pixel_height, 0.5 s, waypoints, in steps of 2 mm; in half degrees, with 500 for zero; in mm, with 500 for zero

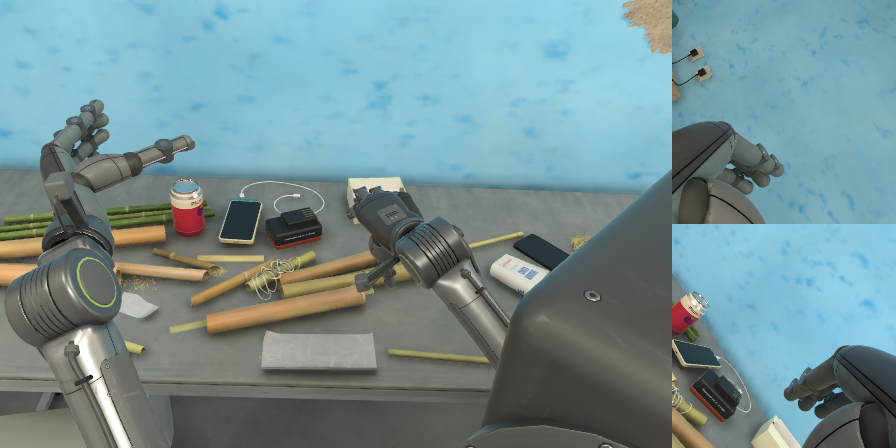R 95 646 874, 3 85 53, -44 -47 77, 114, tips 18 -13 147, 25 124 148, 5 125 149, -15 125 145, -33 123 122. L -215 350 679, 50 -15 85, 86 0 -50, 114, tips 18 13 147, 25 -124 148, 5 -124 149, -15 -125 145, -33 -123 122. Camera 1641, 3 57 82, 100 -5 0

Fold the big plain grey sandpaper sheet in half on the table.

R326326440443513521500t500500500i500500500m500500500r500500500l500500500 L135128646500500500500
